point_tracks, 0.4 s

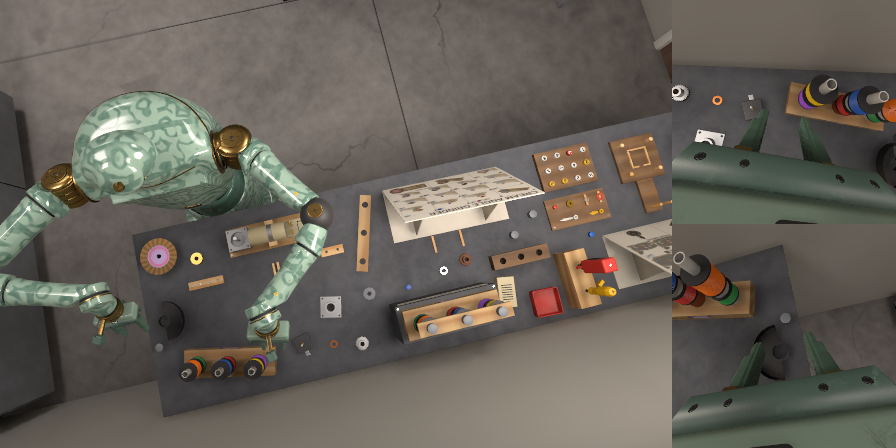R -611 323 1214, 12 62 78, -97 23 -3, 56. L -185 357 1172, 0 62 78, -100 1 -1, 43. Base. Camera 1405, 1 -12 -99
0: (112.3, 311.4, 1.121)
1: (146.5, 326.1, 1.215)
2: (121.8, 332.0, 1.213)
10: (266.7, 327.2, 1.079)
11: (261.5, 344.6, 1.172)
12: (282.9, 344.2, 1.173)
base: (0.000, 0.000, 0.000)

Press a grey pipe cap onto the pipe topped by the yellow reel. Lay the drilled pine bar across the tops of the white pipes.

0: (112.5, 311.3, 1.121)
1: (146.7, 326.0, 1.215)
2: (121.9, 331.9, 1.213)
10: (267.0, 327.1, 1.079)
11: (261.7, 344.4, 1.172)
12: (283.1, 344.1, 1.173)
base: (-0.014, 0.089, -0.001)
